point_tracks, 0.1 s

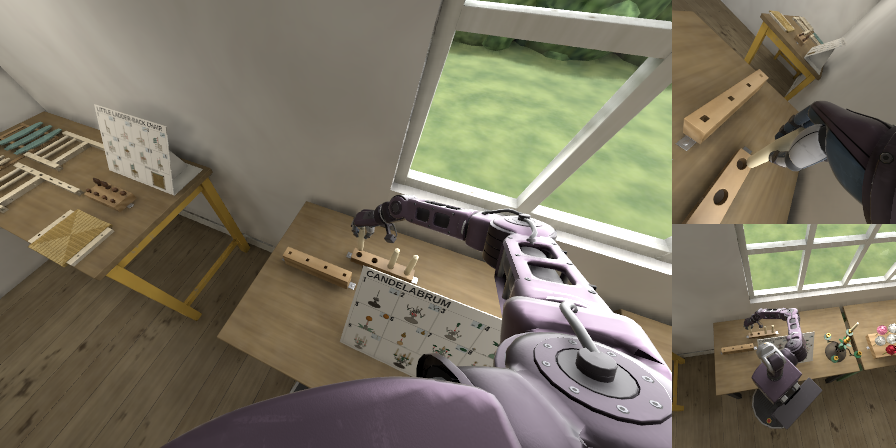R 84 35 781, 1 57 82, -92 -32 23, 14, tips 13 25 105, 18 53 106, 3 51 105, -8 34 56, -18 33 50. Base. Camera 833, 0 -57 -82
0: (364.3, 211.3, 0.682)
1: (365.7, 235.6, 0.777)
2: (355.9, 232.1, 0.785)
3: (0.013, 0.025, 0.105)
4: (0.018, 0.053, 0.106)
5: (0.003, 0.051, 0.105)
6: (-0.008, 0.034, 0.056)
7: (-0.018, 0.033, 0.050)
base: (0.000, 0.000, 0.000)

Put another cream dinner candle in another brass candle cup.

0: (366.7, 196.4, 0.631)
1: (365.8, 223.7, 0.727)
2: (359.4, 221.6, 0.732)
3: (0.013, 0.036, 0.102)
4: (0.018, 0.050, 0.105)
5: (0.003, 0.045, 0.102)
7: (-0.017, 0.033, 0.050)
